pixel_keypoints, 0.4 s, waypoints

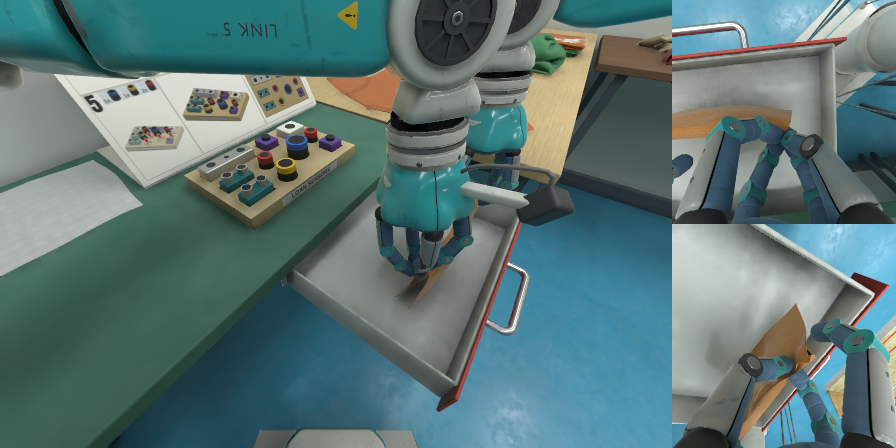R 201 -42 379, 10 81 57, 54 44 -72, 0, tips 0 1 119, 40 0 123, 0 13 120, -75 0 122. L 91 46 285, 15 80 58, 2 58 -81, 0, tips 0 2 124, 11 0 115, 0 -5 123, -7 0 123. Base. Head 0 46. Camera 1038, 0 -70 -72

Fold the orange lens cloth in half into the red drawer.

R639326542641456478653458469t500516487i501500500m500475483r500500500 L569401550596571455590555464t500473479i489500493m500533470r532500472 B500500500 E500500
